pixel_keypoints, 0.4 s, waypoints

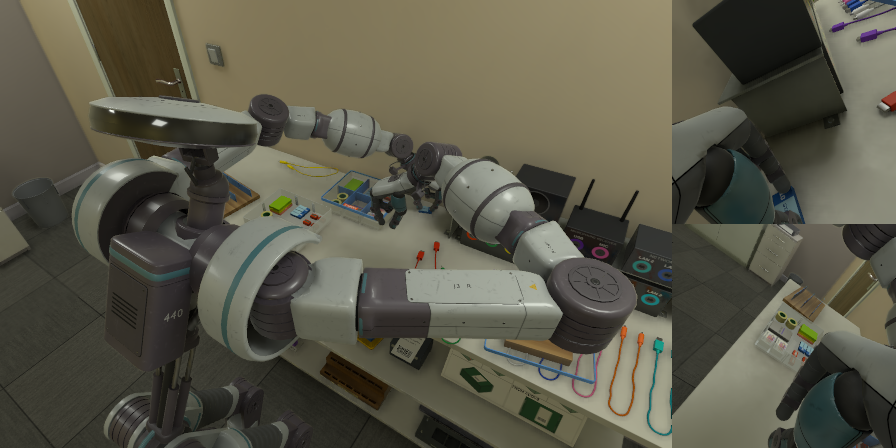R 143 -9 1137, 5 76 65, -82 -34 46, 2, tips 21 42 153, 24 74 155, 9 54 93. L 324 -65 1460, 5 76 65, -97 -12 22, 11, tips 21 -35 153, 24 -79 155, 9 -54 86. Base. Camera 943, -5 -76 -65

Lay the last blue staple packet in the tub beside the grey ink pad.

R551441500555497498546491502t500500500m500500500 L592429498586470498591471499t501490497i501510497m500500494 B500500500
